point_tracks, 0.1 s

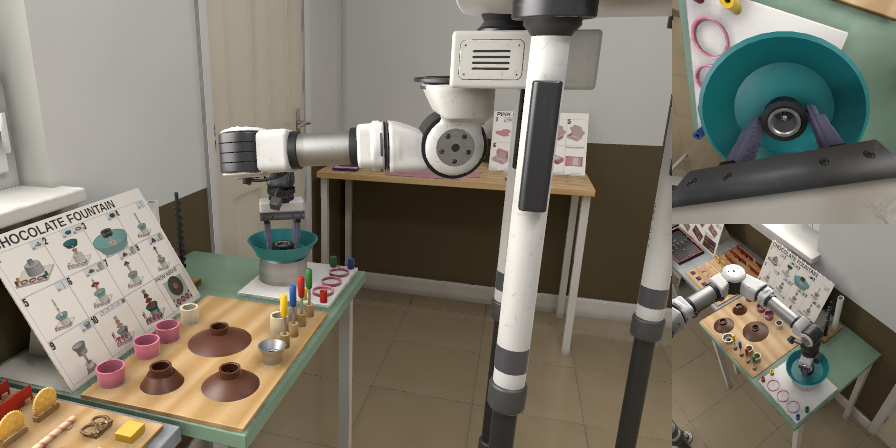R -136 54 1411, 0 96 29, -99 5 -16, 60. Base. Camera 562, 0 -96 -29
0: (280.5, 198.6, 1.376)
1: (297.6, 242.9, 1.417)
2: (266.3, 244.7, 1.404)
base: (0.000, 0.000, 0.000)

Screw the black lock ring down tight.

0: (280.5, 198.5, 1.377)
1: (299.4, 242.6, 1.419)
2: (264.6, 244.8, 1.403)
